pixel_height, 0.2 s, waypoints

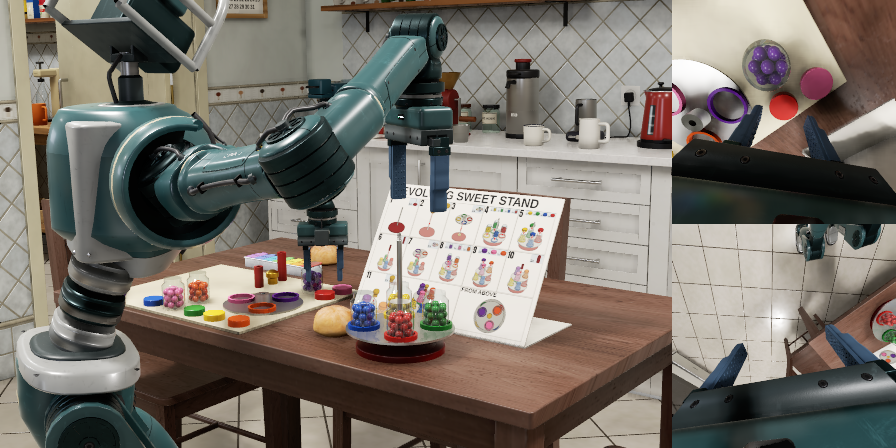R 105 205 1289, -1 100 0, -37 0 93, 110. L -37 514 2134, 1 100 0, 100 -1 -4, 59. Base. Camera 575, 0 18 98, 100 2 0

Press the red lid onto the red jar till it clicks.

L323280047500500500500 B500500500
